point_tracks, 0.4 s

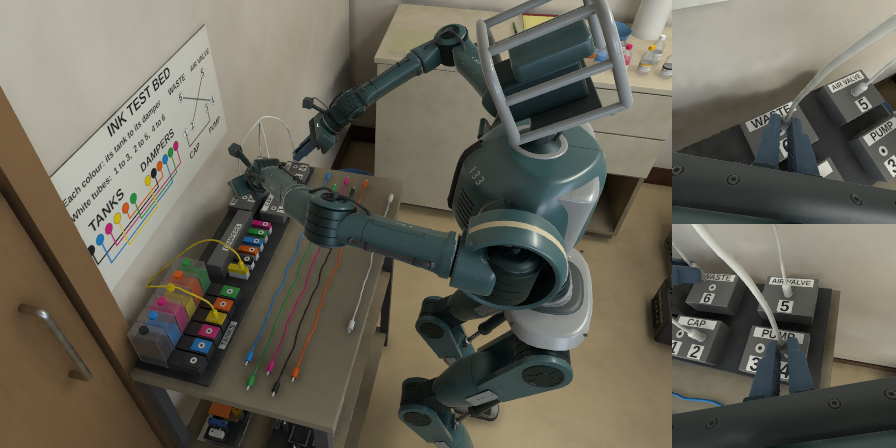R -105 -192 1470, -69 56 46, -10 -70 70, 10. L -239 -96 1378, -40 9 91, 81 -43 40, 10. Base. Camera 986, -3 -71 -71
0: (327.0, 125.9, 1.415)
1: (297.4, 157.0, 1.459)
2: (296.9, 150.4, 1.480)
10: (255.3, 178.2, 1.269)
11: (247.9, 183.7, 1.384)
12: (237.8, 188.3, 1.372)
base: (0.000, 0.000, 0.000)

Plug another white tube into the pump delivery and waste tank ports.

0: (326.8, 129.8, 1.425)
1: (297.6, 159.6, 1.473)
2: (297.3, 155.1, 1.487)
10: (256.0, 181.8, 1.279)
11: (247.4, 188.7, 1.393)
12: (240.7, 191.7, 1.385)
